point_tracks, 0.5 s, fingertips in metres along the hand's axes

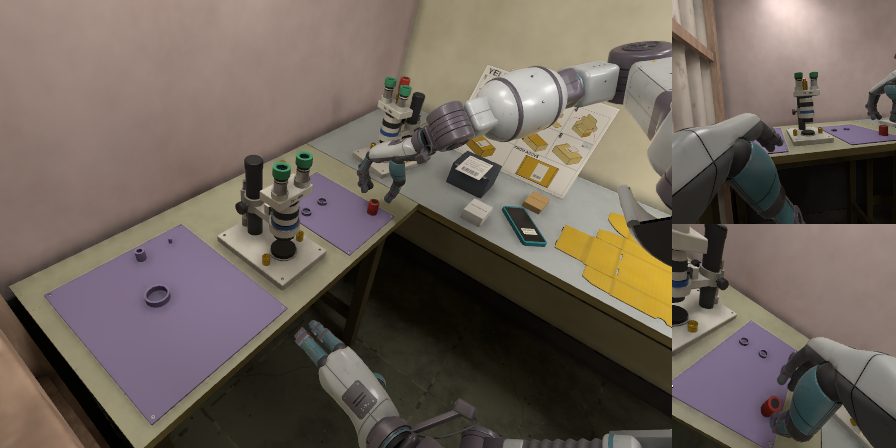R 109 -87 980, -13 74 65, -78 -49 40, 44, tips 21 26 153, 34 90 154, 9 90 154. L 9 235 660, -15 10 98, 71 70 4, 119, tips 21 14 152, 30 -130 154, 6 -130 154. Base. Camera 636, 13 -75 -65
0: (387.5, 148.8, 0.901)
1: (387.5, 195.0, 0.967)
2: (367.1, 183.8, 0.993)
3 thumb: (0.021, 0.026, 0.153)
4 index: (0.034, 0.090, 0.154)
5 middle: (0.009, 0.090, 0.154)
10: (353.6, 379.6, 0.542)
11: (368.5, 385.6, 0.662)
12: (311.5, 330.7, 0.657)
13 thumb: (0.021, 0.014, 0.152)
14 index: (0.030, -0.130, 0.154)
15 middle: (0.006, -0.130, 0.154)
base: (0.000, 0.000, 0.000)

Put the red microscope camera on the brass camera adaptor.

0: (384.6, 159.9, 0.921)
1: (384.7, 204.5, 0.987)
2: (364.8, 193.1, 1.012)
3 thumb: (0.022, 0.025, 0.153)
4 index: (0.033, 0.090, 0.154)
10: (353.7, 379.6, 0.542)
11: (368.4, 385.7, 0.662)
12: (311.5, 330.7, 0.657)
13 thumb: (0.021, 0.013, 0.152)
